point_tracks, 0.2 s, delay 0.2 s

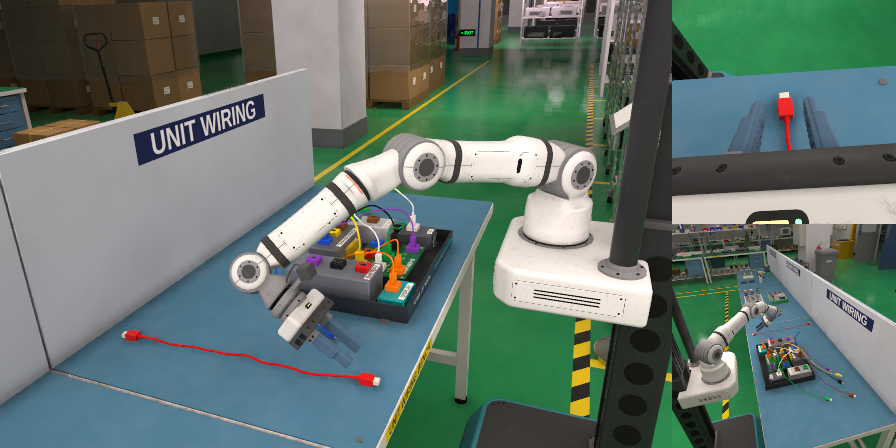R 24 225 998, 79 61 -8, -36 36 -86, 38. Base. Camera 636, -4 -93 -37
0: (295.0, 308.5, 1.008)
1: (353.9, 342.1, 1.023)
2: (342.6, 360.2, 0.974)
base: (0.000, 0.000, 0.000)

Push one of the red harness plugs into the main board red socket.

0: (303.8, 321.7, 1.008)
1: (362.1, 355.1, 1.023)
2: (352.9, 372.3, 0.977)
